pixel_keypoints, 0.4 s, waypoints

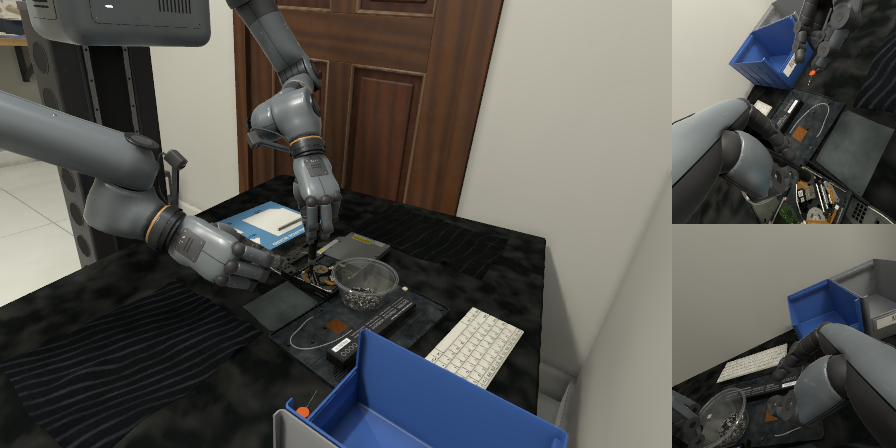R -97 54 601, 69 28 67, 55 40 -73, 8, tips 17 29 123, 25 64 125, 6 44 75, -13 40 67. L -43 16 731, -2 89 46, -42 -43 80, 7, tips 16 -34 123, 24 -57 124, 6 -59 124, -14 -43 56. Base. Camera 960, 7 -90 -44

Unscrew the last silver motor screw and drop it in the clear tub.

R361522500431547497437558503t499500500i500500500m500500500r500500500 L479415508479508495475514502t505465483i499518492m500520488r500500500 B500500500
